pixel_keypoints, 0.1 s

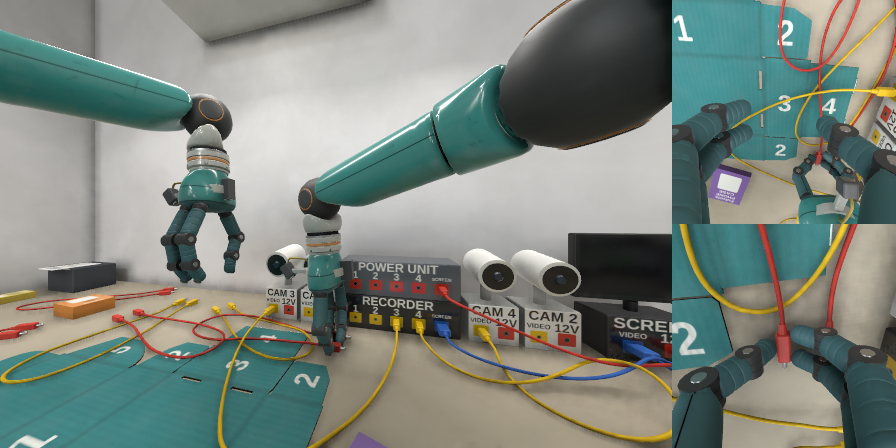R -8 193 374, 8 100 1, 28 -3 96, 11, tips 0 -15 145, 12 13 147, -12 13 147. L -190 66 345, 6 100 -6, 27 4 96, 54, tips 0 36 146, 12 -35 147, -12 -34 147. Base. Head 7 0. Camera 1061, 0 -100 0

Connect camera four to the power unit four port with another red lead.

R489564500492675514496665487t500499500i500496500m500496500 L375448500396558506354568493t500502500i500498500m500498500 B500500500
